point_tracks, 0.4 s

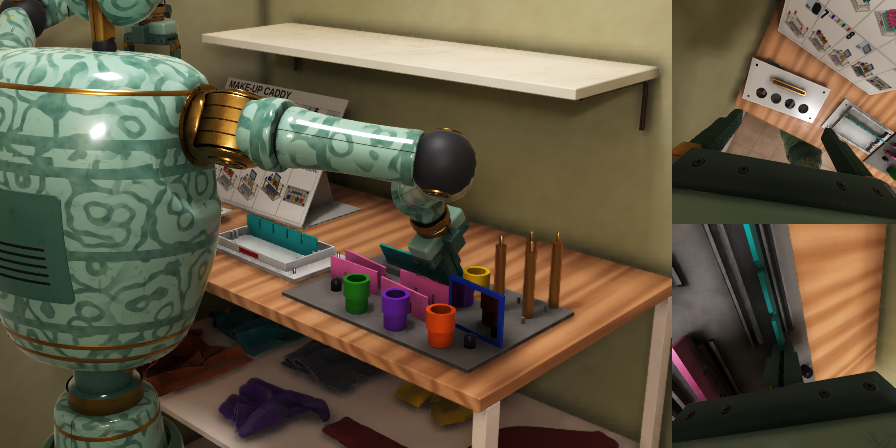R 216 88 1710, 37 70 61, 62 -68 40, 3. L -401 -326 2066, 1 95 33, 88 14 -44, 110. Base. Camera 685, -1 -94 -33
0: (433.2, 225.5, 1.637)
1: (450.0, 275.8, 1.706)
2: (457.2, 266.8, 1.715)
10: (148.8, 19.8, 2.027)
11: (176.8, 77.4, 2.037)
12: (129.7, 73.0, 2.095)
base: (0.000, 0.000, 0.000)

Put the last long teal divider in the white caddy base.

0: (428.1, 207.9, 1.632)
1: (444.6, 259.2, 1.701)
2: (450.8, 251.7, 1.709)
